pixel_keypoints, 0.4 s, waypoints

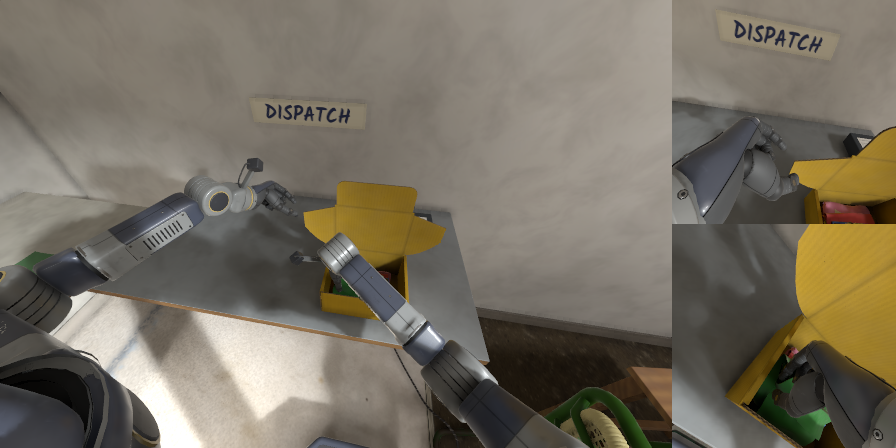R 11 176 714, 6 85 53, 8 -53 84, 6, tips 15 32 124, 15 62 125, 7 44 74, -10 41 66, -21 39 59. L -120 -49 680, 70 44 56, 17 66 -73, 24, tips 15 -19 124, 15 -74 125, 6 -43 74, -9 -40 66, -21 -39 60. Base. Head 10 42. Camera 687, 0 -74 -67

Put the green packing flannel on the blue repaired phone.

R501540500502591505503585495t500503500i501494500m500500500r500500500l500500500 L419438500457479505456467496t500500500i500500500m499500500r500500500l500500500 B500500500
